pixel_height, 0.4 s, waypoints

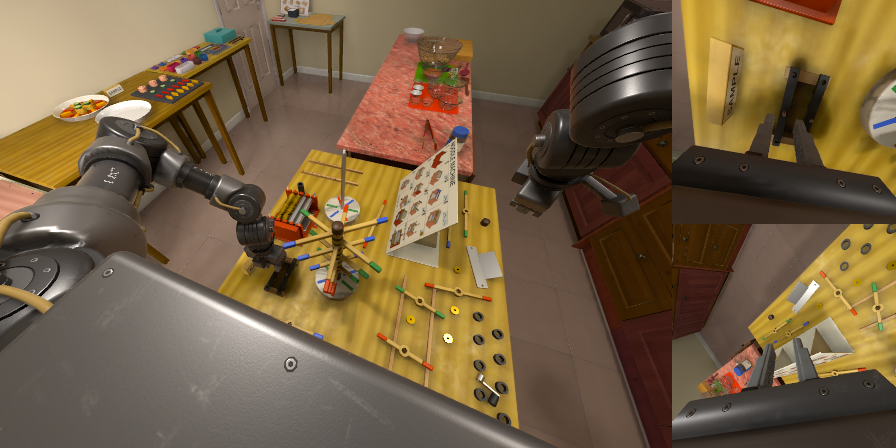R 392 341 304, 42 86 28, -60 49 -63, 26. L -211 688 327, 0 100 -1, 95 0 -32, 28. Base. Head 22 54. Camera 760, 0 81 59, 100 0 0

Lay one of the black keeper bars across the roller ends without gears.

R528200419501500500500 L274270032500499499500 B500500500 E500500
